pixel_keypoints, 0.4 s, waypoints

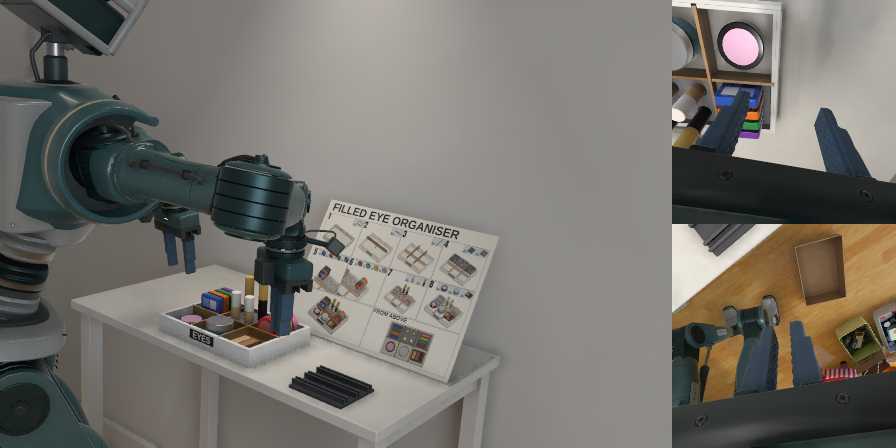R -90 165 1223, -7 97 23, 51 24 -82, 13. L -331 85 1616, 4 95 30, -68 -20 71, 60. Base. Camera 604, 7 -97 -23

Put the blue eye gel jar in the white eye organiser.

R448544500439645500448655500 L320448546306522532336530551
